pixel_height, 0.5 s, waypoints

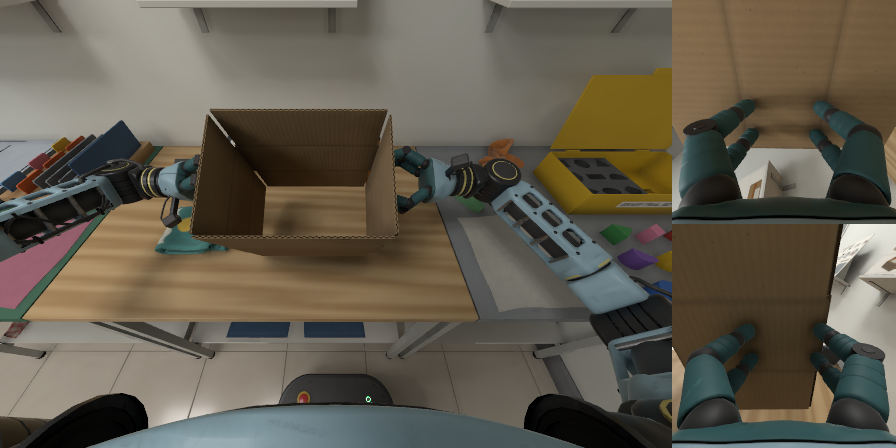R 95 300 347, -100 -1 0, 0 -43 90, 60, tips 18 -38 131, 19 38 131, -19 39 131, -19 -39 131. L -201 302 343, 100 0 0, 0 90 43, 60, tips 18 38 131, 19 -38 131, -19 -38 131, -19 38 131. Base. Head 0 52. Camera 498, 0 79 62, 100 0 0

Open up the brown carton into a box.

R382188167462500499499t500500499i500499500m500500500r500500500 L246189166462500500499t500500500i500500500m500499499r500500501 B500500500
